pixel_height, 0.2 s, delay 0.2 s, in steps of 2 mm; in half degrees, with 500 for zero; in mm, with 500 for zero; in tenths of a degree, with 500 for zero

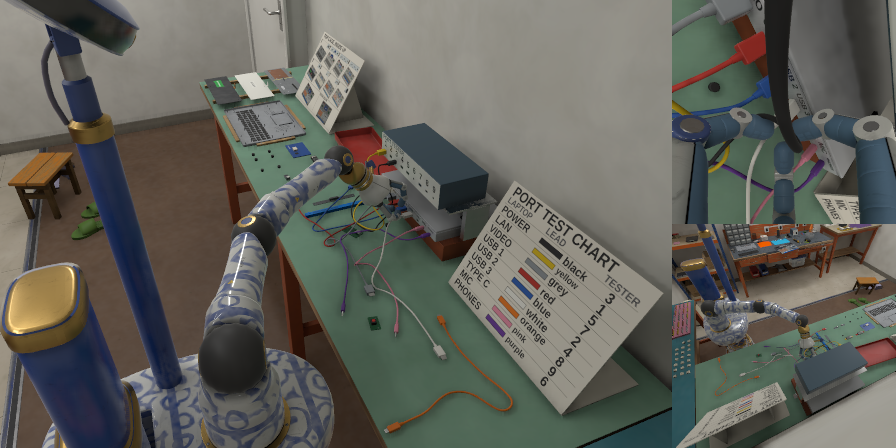R 148 837 1259, 64 74 20, 67 -41 -62, 16, tips 0 -18 133, 13 7 133, -13 8 133. Base. Camera 1722, -2 57 82, 100 3 0

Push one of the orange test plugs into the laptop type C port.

R394201455500500500499t500502500i501500500m499500500 B500500500
